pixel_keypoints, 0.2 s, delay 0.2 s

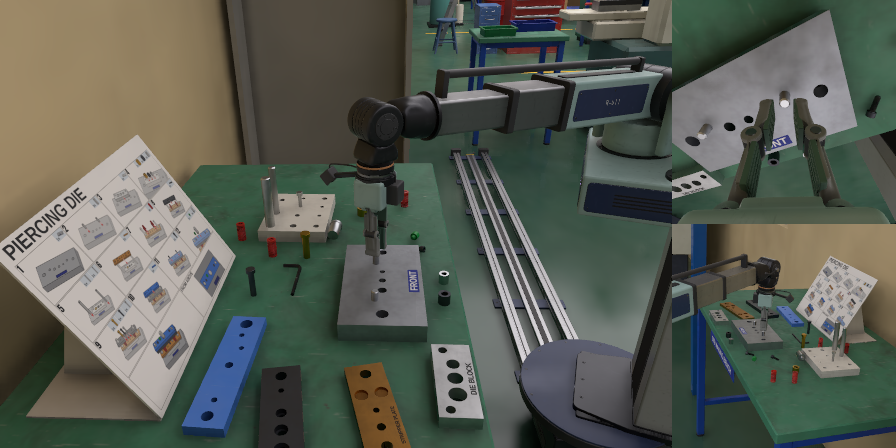R 73 37 965, 4 89 45, 46 -42 78, 19. Base. Camera 556, -4 -89 -46

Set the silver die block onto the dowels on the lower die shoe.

R557440401544550401569527414
